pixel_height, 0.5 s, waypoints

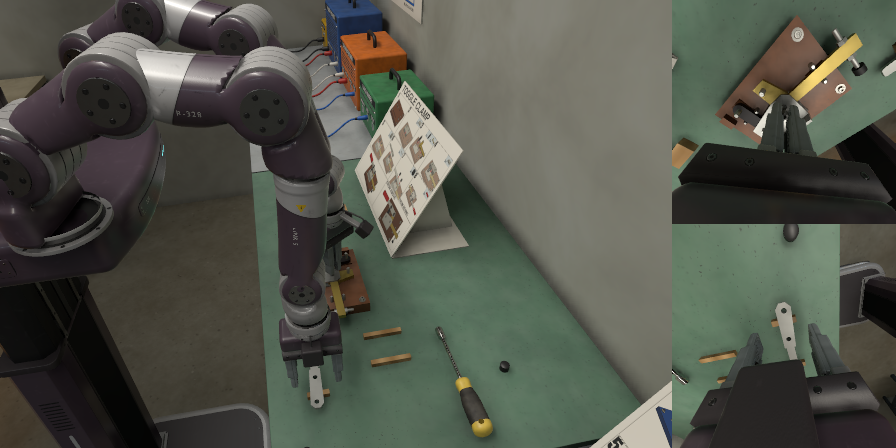R -73 699 519, 1 100 0, -99 1 -12, 63. L -48 690 787, 0 100 0, -72 0 -70, 9. Base. Camera 758, -3 59 80, 100 6 0

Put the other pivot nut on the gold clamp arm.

R315373059 L331269055500500500491 B500500500
